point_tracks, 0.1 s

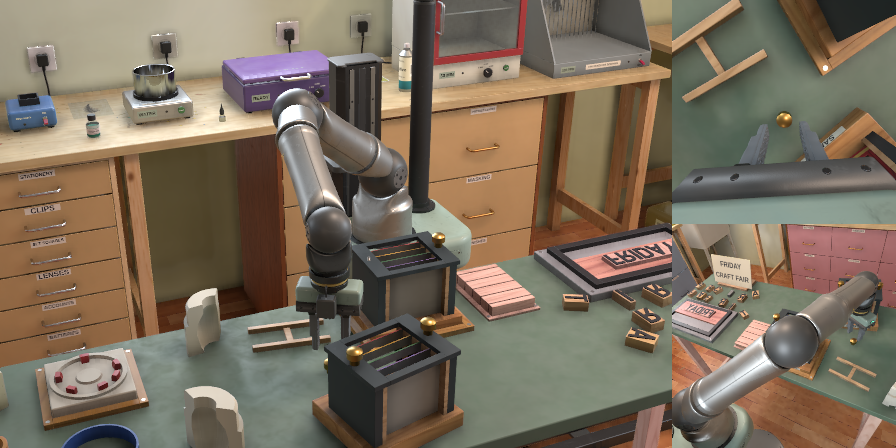R -10 210 1559, 1 90 44, 99 6 -14, 40. Base. Camera 934, -1 -90 -44
0: (328.4, 282.8, 1.507)
1: (312.5, 340.3, 1.564)
2: (346.2, 343.0, 1.555)
base: (0.000, 0.000, 0.000)

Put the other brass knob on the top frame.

0: (328.3, 289.6, 1.513)
1: (312.5, 346.9, 1.569)
2: (346.1, 349.4, 1.561)
